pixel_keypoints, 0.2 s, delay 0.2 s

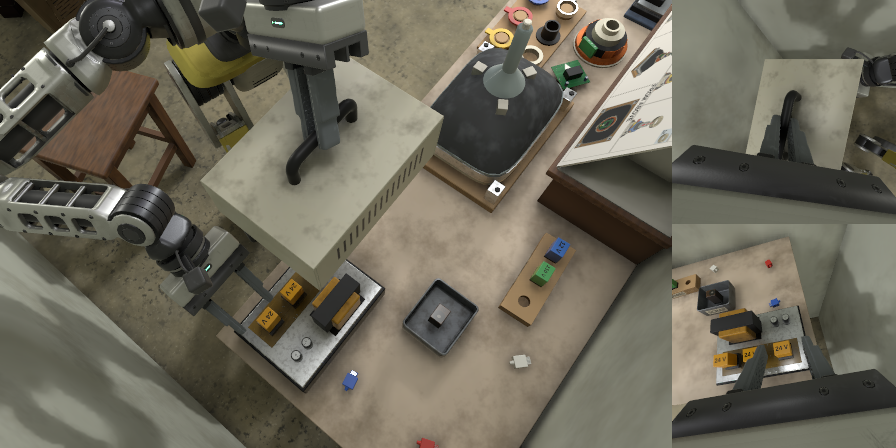R -124 124 757, 55 65 52, -62 74 -26, 49. L -15 -88 500, 14 83 53, -65 -33 69, 12. Base. Camera 1620, -5 -37 -93

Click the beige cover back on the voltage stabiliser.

R286531462371573472335641465 L446313646462467619473475639 B500500500
